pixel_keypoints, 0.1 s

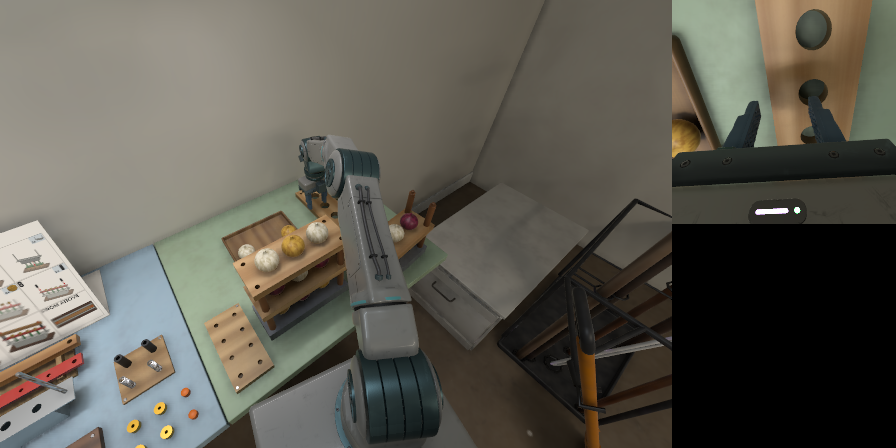R -70 -80 1053, 1 69 72, 80 -44 41, 52. Base. Camera 771, 0 -68 -73

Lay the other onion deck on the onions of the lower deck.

R478427501472472501488460502 B500500500
